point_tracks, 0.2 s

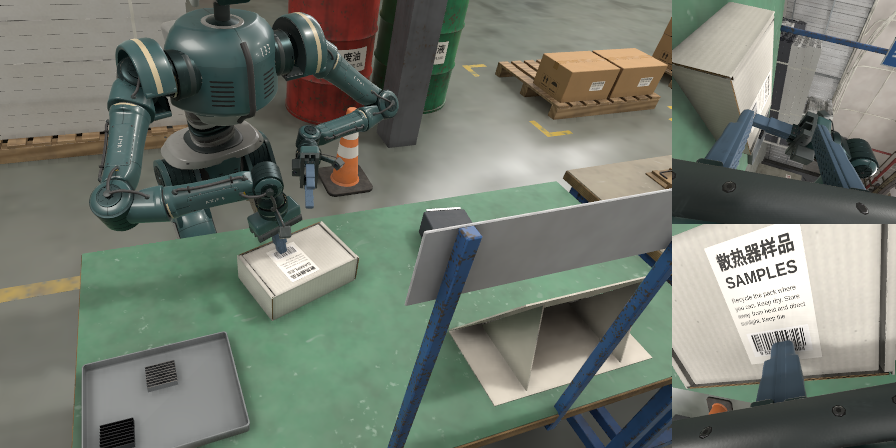R -129 55 1169, 6 69 72, -81 46 -37, 0. L -65 -73 1241, 6 77 -63, 8 -64 -77, 60. Base. Camera 1679, 9 -76 -65
0: (272.5, 210.0, 1.083)
1: (283.7, 244.2, 1.173)
2: (276.4, 248.2, 1.165)
10: (307.9, 160.3, 1.317)
11: (309.7, 182.3, 1.210)
12: (308.4, 204.3, 1.271)
base: (0.000, 0.000, 0.000)

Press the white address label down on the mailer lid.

0: (272.5, 211.4, 1.085)
1: (283.5, 245.1, 1.176)
2: (276.2, 249.2, 1.168)
10: (307.8, 160.6, 1.317)
11: (309.6, 182.6, 1.210)
12: (308.4, 204.5, 1.272)
